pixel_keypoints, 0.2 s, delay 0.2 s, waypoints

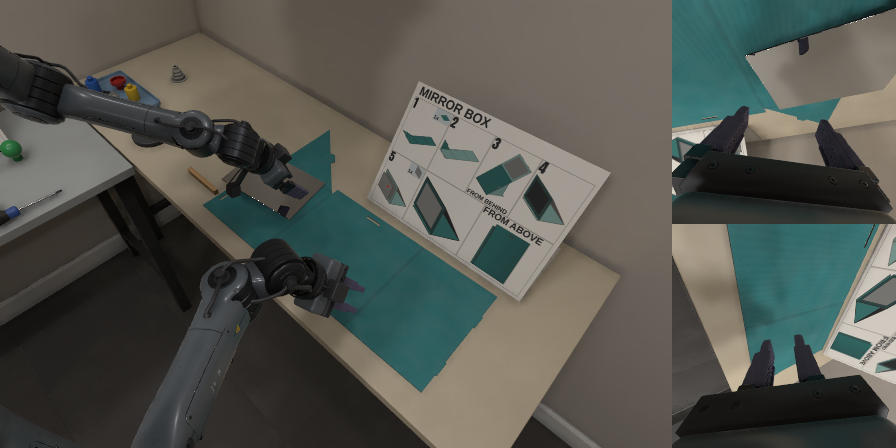R 30 138 802, 57 35 75, 38 -91 14, 30. L -105 -110 989, 38 18 91, -50 -79 36, 94. Base. Camera 776, 0 -65 -76

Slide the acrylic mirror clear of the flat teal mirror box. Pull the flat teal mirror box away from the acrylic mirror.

R465580545500595558508561539 L414383560435392553454440541 B500501500
